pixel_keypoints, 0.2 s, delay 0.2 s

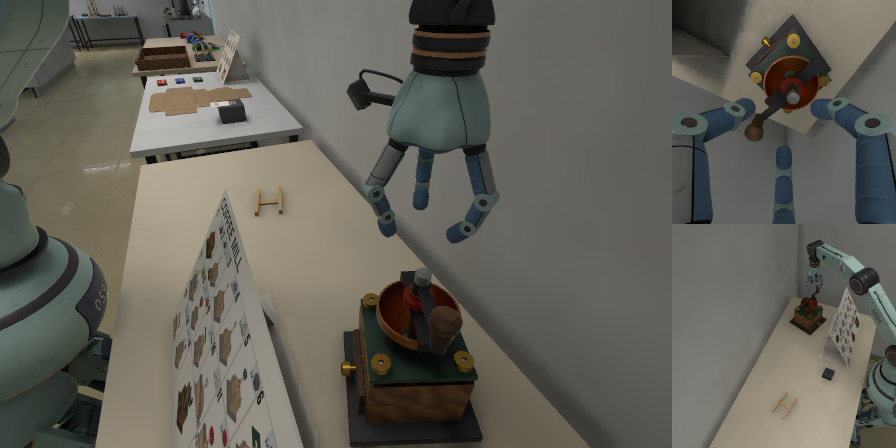R 94 -8 373, 1 82 57, 94 -20 28, 60, tips 0 -39 147, 33 19 147, -33 19 147. Base. Camera 1303, -1 -82 -57

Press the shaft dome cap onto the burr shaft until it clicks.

R543270357482483372582453403t500488500i513507500m487507500
